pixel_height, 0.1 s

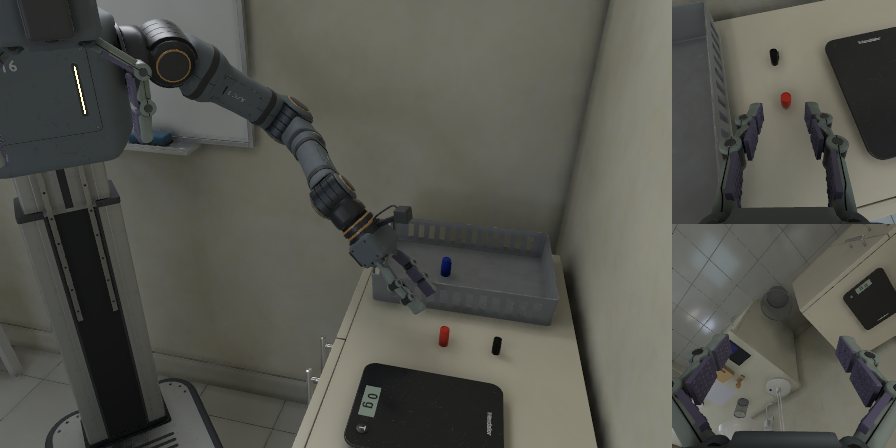R -233 165 451, 0 100 0, 87 0 50, 106. L 143 548 765, 66 67 -35, -47 0 -88, 46. Camera 637, 0 47 88, 100 1 0

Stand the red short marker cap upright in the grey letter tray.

R076150472500500500501 L417295087499501501500
